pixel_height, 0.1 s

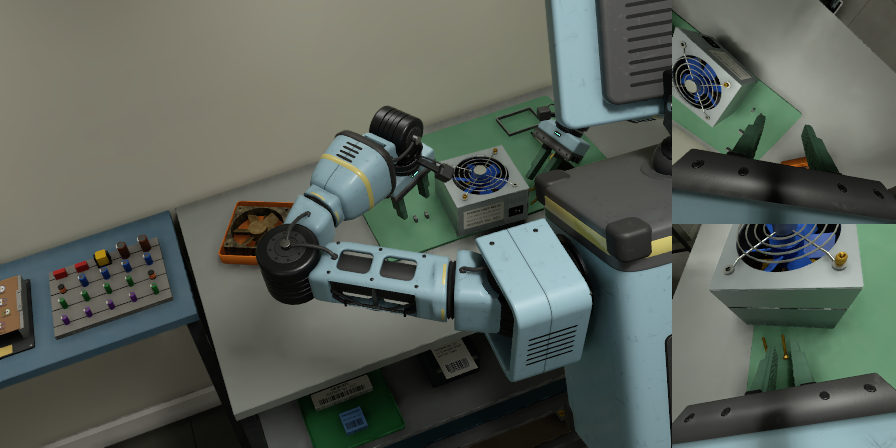R 289 1194 1250, -56 76 -33, -51 0 86, 19. L 14 1043 1057, 9 98 16, -72 17 -67, 52. Base. Camera 1235, -9 71 69, 99 13 0

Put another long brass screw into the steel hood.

R535182026500501500500 L412201191 B500500500
